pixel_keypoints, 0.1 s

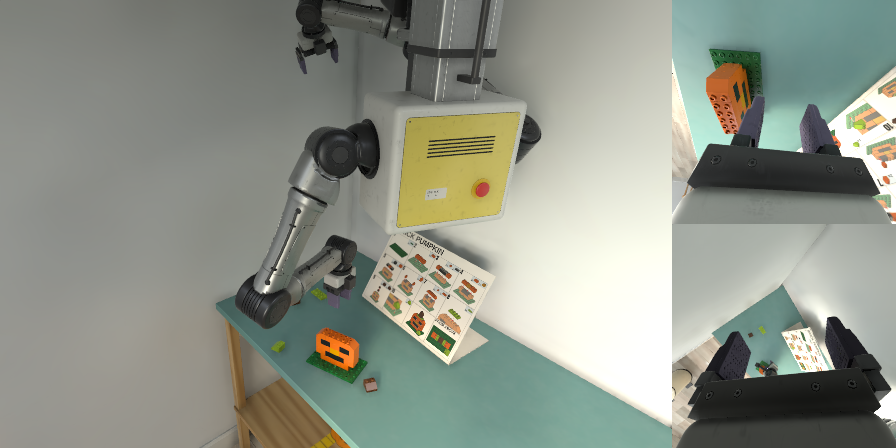R -54 -504 1336, 10 53 84, 92 -37 13, 94. L 11 230 1322, -2 90 44, 62 -34 71, 46. Base. Camera 947, 2 -90 -44

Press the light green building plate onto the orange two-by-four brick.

R476205500 L496542546503584543489597546 B500500500
